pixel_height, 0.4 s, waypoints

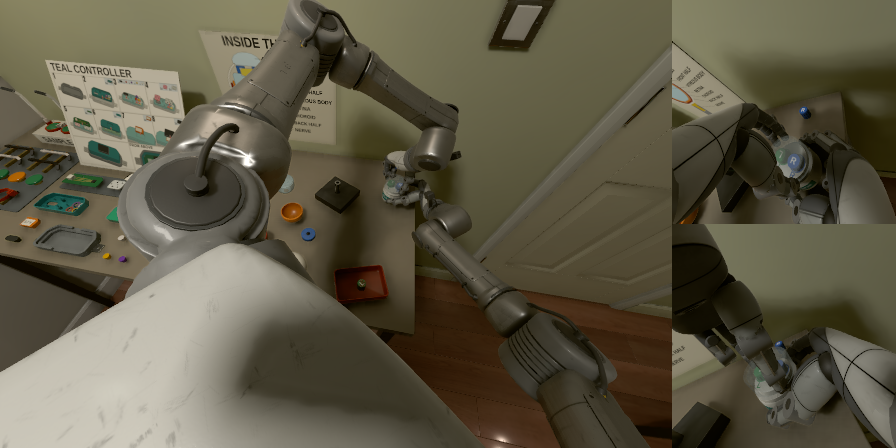R 197 599 565, -75 47 46, 52 0 85, 65, tips 11 6 134, 26 87 135, 7 88 135, -11 47 60. L 192 558 563, -1 100 0, 39 0 -92, 59, tips 13 -13 134, 26 -89 135, 6 -89 135, -11 -45 63. Base. Head 50 54. Camera 626, 0 81 58, 100 0 0

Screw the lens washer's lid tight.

R394190026500500500485t502518500i500492499m499491498r500500500 L395182068500598499486t500479497i499510499m500511498r500499497 B500500500
